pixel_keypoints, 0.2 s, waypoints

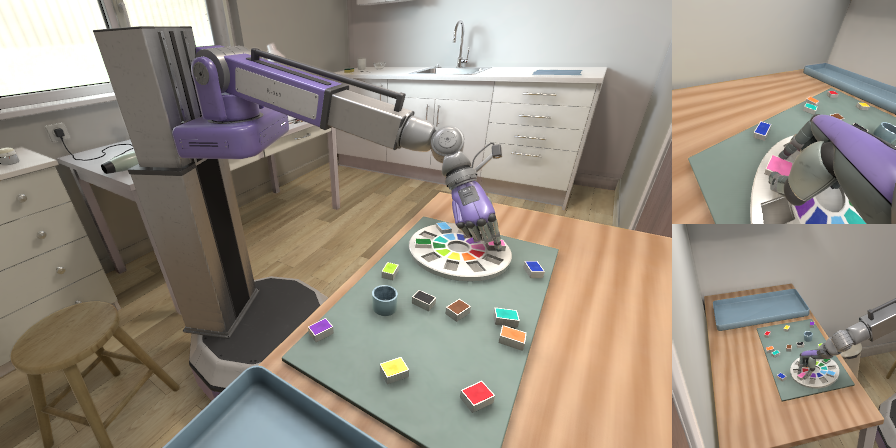R 336 36 731, 49 79 36, -17 50 -85, 3, tips 15 30 122, 16 64 122, 7 32 71, -8 28 64, -17 31 57. Base. Camera 1245, -6 -87 -48

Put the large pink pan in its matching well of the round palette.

R638455500656519504658530497t500499500i500501500m500500500r500499500l501500501 B500500500
